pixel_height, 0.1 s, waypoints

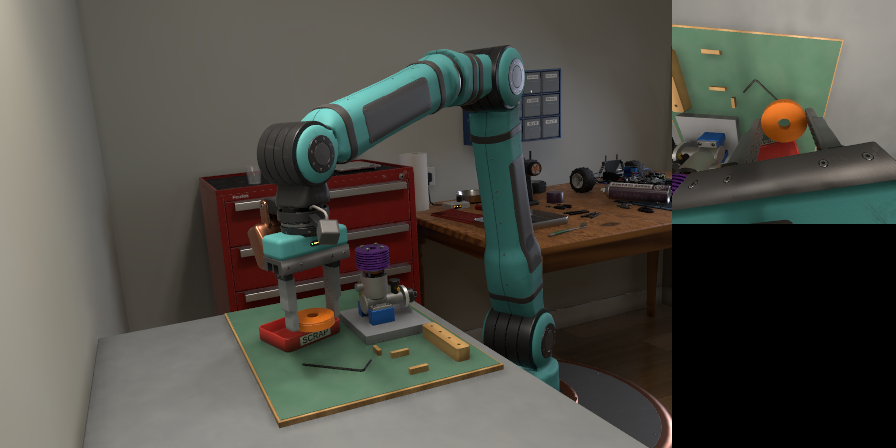R -54 280 747, 1 100 0, -80 1 -60, 59. Camera 372, -2 20 98, 100 8 0

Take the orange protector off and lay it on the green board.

R296364036500538501490
